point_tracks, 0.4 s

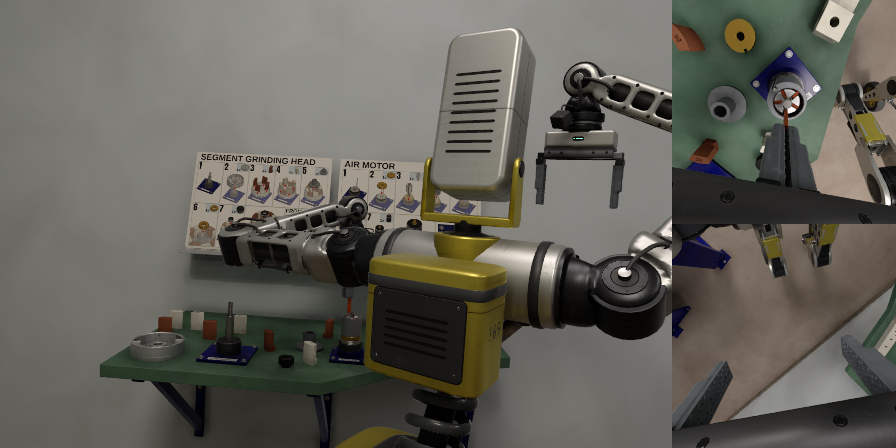R 431 -43 882, -5 100 7, -81 -8 58, 110. L 29 170 1215, -6 100 7, 52 9 -85, 2. Base. Camera 418, 5 -100 -7
0: (580.4, 131.6, 0.874)
1: (615.8, 200.9, 0.844)
2: (536.7, 197.0, 0.920)
10: (349.5, 243.4, 1.207)
11: (349.1, 292.4, 1.206)
12: (344.3, 290.6, 1.225)
base: (0.000, 0.000, 0.000)

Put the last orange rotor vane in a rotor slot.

10: (348.8, 250.2, 1.208)
11: (348.2, 299.1, 1.208)
12: (343.8, 297.3, 1.225)
